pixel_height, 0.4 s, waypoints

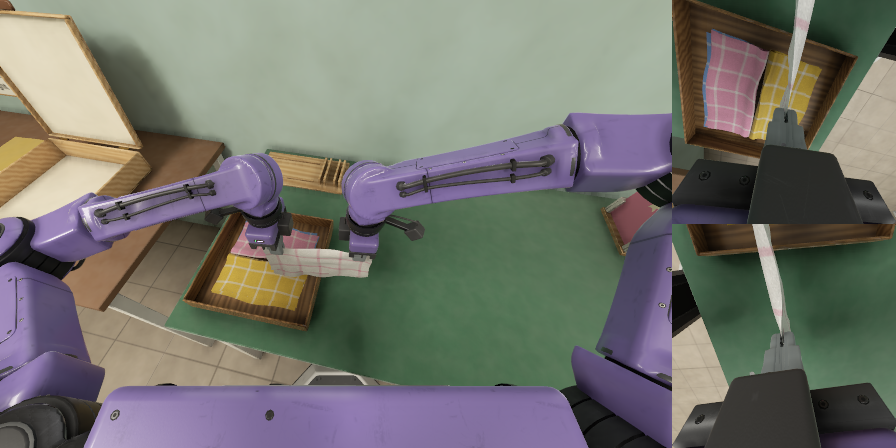R 52 483 257, 0 100 1, 9 -1 100, 2. L -131 482 273, -1 100 0, -9 0 -100, 2. Base. Head 0 55. Camera 683, 0 82 57, 100 0 0

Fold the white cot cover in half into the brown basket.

R359253200500500500502 L277246201500500500501 B500500499
